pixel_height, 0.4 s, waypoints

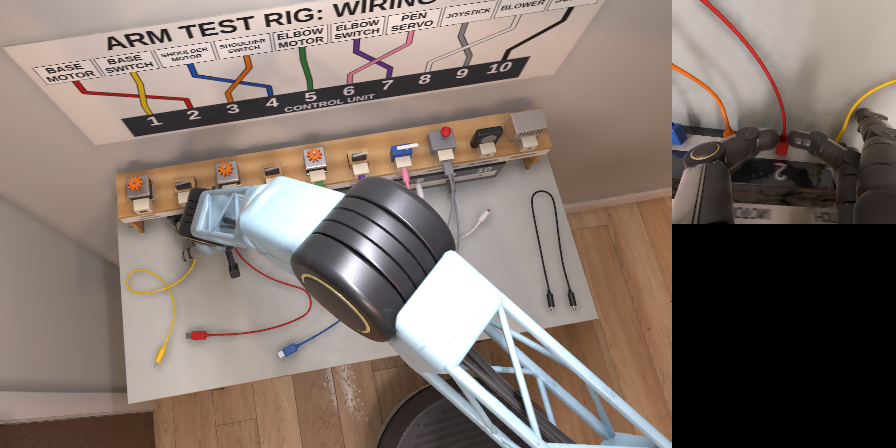R -223 1124 333, -7 98 21, -96 -1 -27, 9, tips 0 -18 159, 30 100 174, 0 14 161, -30 99 174. Base. Camera 1157, 0 96 30, 100 0 0

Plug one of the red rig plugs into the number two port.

R228233026488499507512t500495499i500525484m500507499r500524485 B500500500
